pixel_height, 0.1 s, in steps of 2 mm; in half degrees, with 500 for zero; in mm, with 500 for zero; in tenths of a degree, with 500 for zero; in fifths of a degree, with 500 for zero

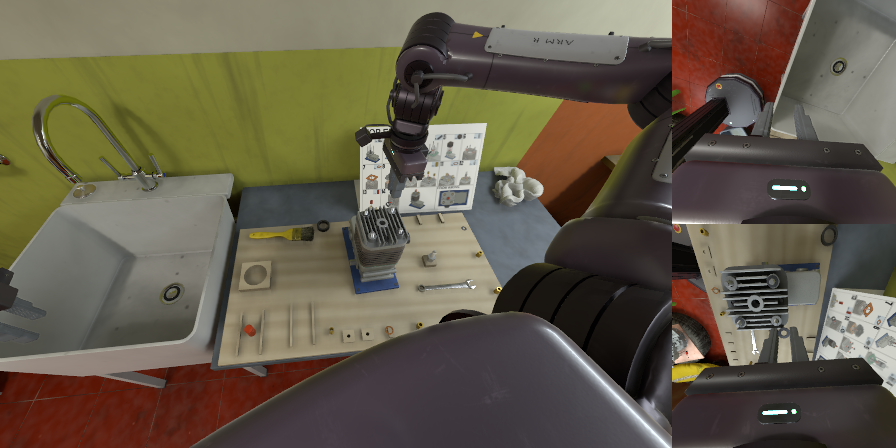R 137 412 423, 1 100 0, -20 0 98, 16. L -516 443 127, 0 100 0, -36 0 93, 30. Base. Head -28 52. Camera 1496, 0 79 61, 100 0 0

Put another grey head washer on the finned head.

R395194539500496501485 L029324527500500500500 B500500500
